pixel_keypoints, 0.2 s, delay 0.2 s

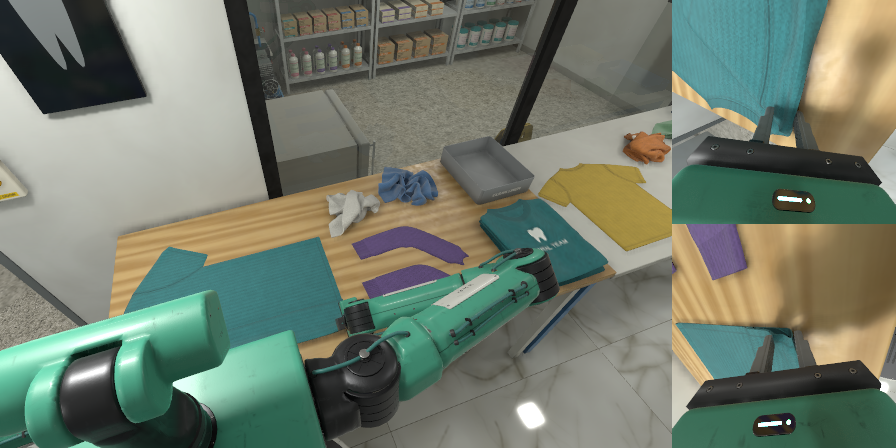R 34 288 1039, -12 30 95, 29 92 -25, 30. L -554 439 921, -11 29 95, 30 92 -25, 30. Base. Camera 990, -2 -67 -74

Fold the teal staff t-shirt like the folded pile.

R518641490509632492515661487 L263761490289768487286734492 B500500500
